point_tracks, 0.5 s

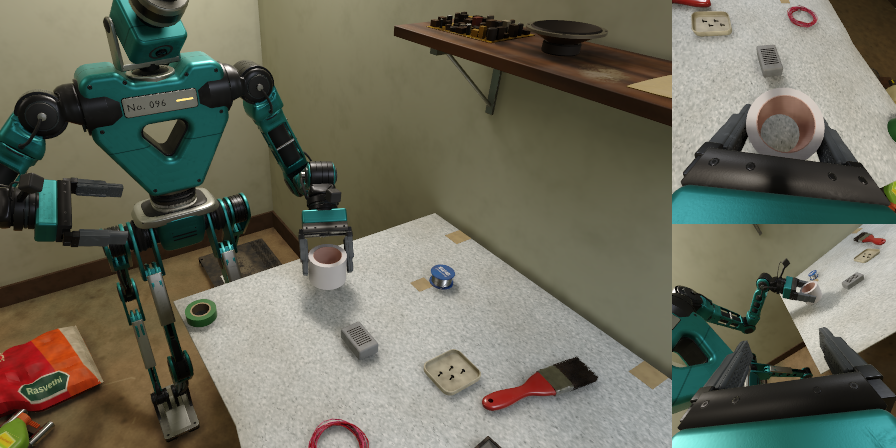R -388 -19 836, 83 3 56, 31 81 -50, 94. L -17 92 992, 8 96 -25, -99 6 -11, 83. Camera 694, 1 -83 -55
0: (36.2, 208.9, 0.769)
1: (114.0, 187.5, 0.864)
2: (118.7, 238.8, 0.807)
10: (322.5, 212.2, 1.023)
11: (302.3, 268.5, 0.987)
12: (350.9, 265.3, 0.998)

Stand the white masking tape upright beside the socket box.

0: (36.3, 208.9, 0.769)
1: (114.0, 187.5, 0.865)
2: (118.7, 238.8, 0.807)
10: (319.4, 231.1, 1.024)
11: (297.6, 287.0, 0.990)
12: (343.9, 285.7, 0.995)
